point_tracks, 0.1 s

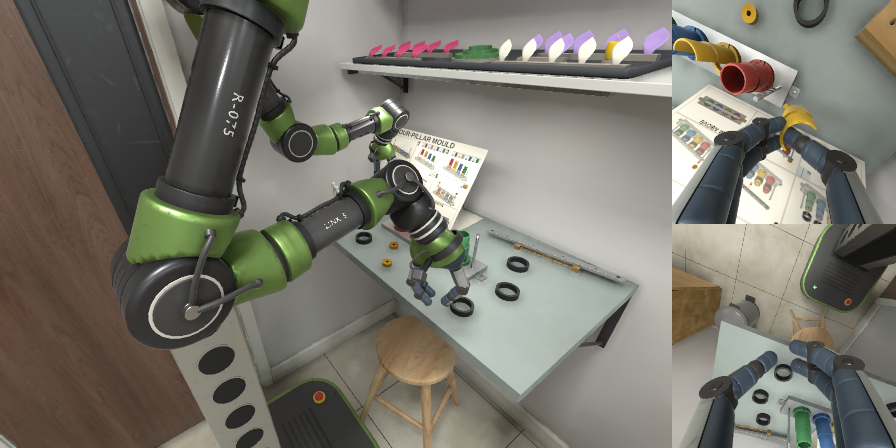R 191 137 611, 17 83 54, -85 -15 51, 13, tips 0 -16 146, 12 14 147, -12 14 147. L 185 -147 1132, 27 88 40, -74 -8 67, 0, tips 0 6 145, 12 -6 146, -12 -7 146. Base. Camera 1484, -8 -85 -52
0: (435.6, 245.4, 0.546)
1: (445.0, 297.8, 0.602)
2: (427.4, 293.2, 0.619)
3: (0.000, -0.016, 0.146)
4: (0.012, 0.014, 0.147)
5: (-0.012, 0.014, 0.147)
10: (380.7, 147.9, 1.085)
11: (385.5, 181.2, 1.139)
12: (390.3, 181.1, 1.126)
13: (0.000, 0.006, 0.145)
14: (0.012, -0.006, 0.146)
15: (-0.012, -0.007, 0.146)
base: (0.000, 0.000, 0.000)

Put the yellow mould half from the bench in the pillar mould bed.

0: (435.5, 245.5, 0.546)
1: (444.8, 297.8, 0.602)
2: (427.4, 293.3, 0.619)
4: (0.012, 0.014, 0.146)
5: (-0.012, 0.014, 0.146)
10: (386.1, 148.2, 1.069)
11: (395.3, 180.1, 1.125)
12: (400.8, 178.5, 1.116)
13: (0.000, -0.006, 0.139)
14: (0.012, 0.005, 0.142)
15: (-0.012, 0.002, 0.142)
